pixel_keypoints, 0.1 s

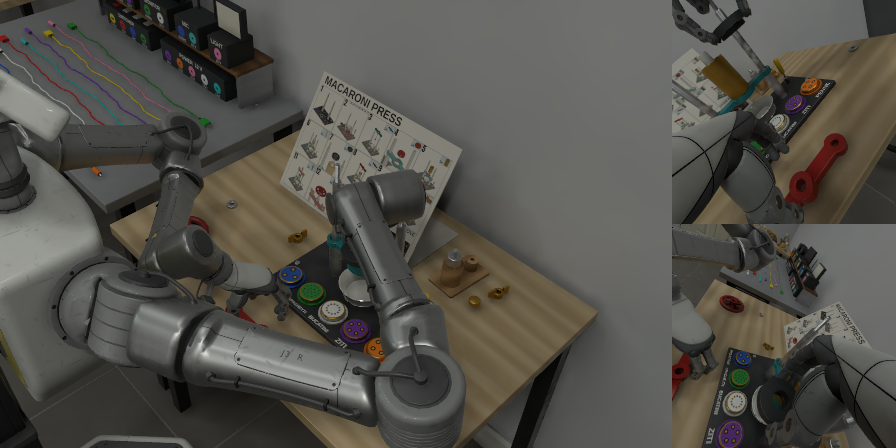R 39 46 1256, -2 74 67, -31 -64 71, 51, tips 13 15 134, 26 82 135, 7 82 135, -11 47 60. L -149 181 1355, -1 74 67, -93 25 -29, 66, tips 12 -10 134, 26 -92 135, 6 -92 135, -11 -43 71. Base. Camera 1869, 2 -74 -67

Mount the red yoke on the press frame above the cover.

R523419510523513513517482506t503523496i499488498m500490498r500500500 L418579506401652505444634505t500500500i500501500m500500500r500500500 B500500500
